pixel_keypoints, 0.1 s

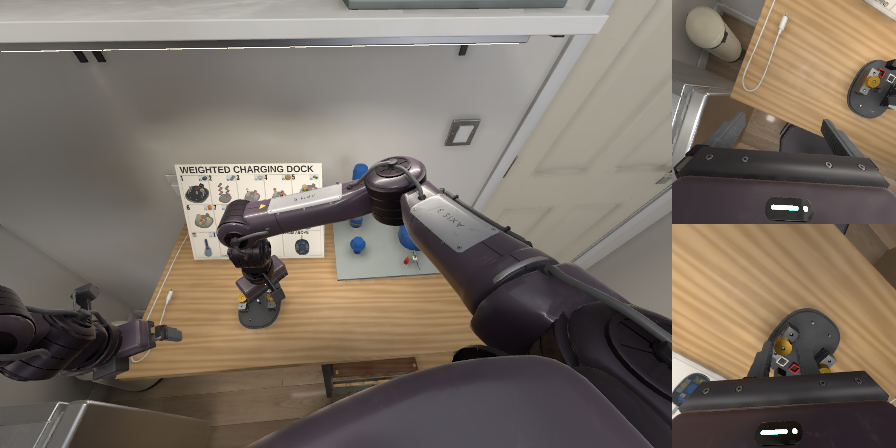R -177 194 662, -1 66 75, -71 53 -47, 33. L -388 252 496, -10 48 87, 92 -30 26, 110. Base. Camera 675, 0 -67 -75

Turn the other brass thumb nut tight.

R424571500441595501427616498 L266680500 B500500500
